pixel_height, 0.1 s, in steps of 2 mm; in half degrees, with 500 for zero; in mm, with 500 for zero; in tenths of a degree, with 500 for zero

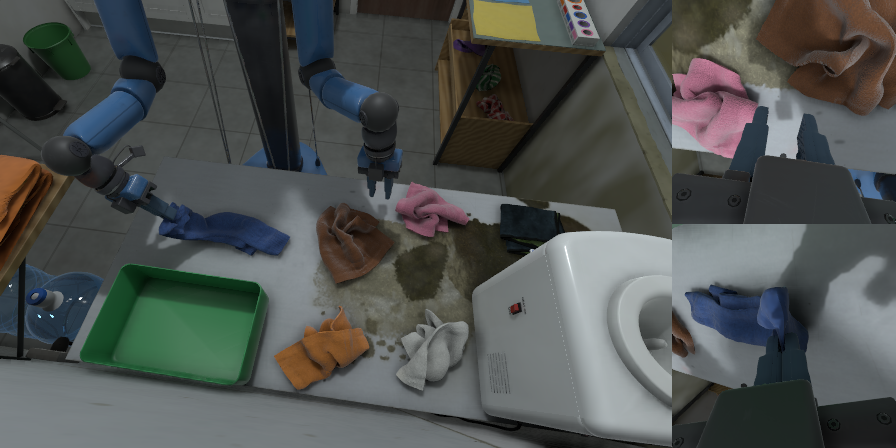R -398 676 371, 47 88 -7, -87 47 13, 4. L 128 661 435, 15 97 -20, -93 20 29, 30. Base. Camera 1540, 2 89 46, 100 -2 0

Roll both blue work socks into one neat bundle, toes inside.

R167215426501492513496 L379190439 B500500500
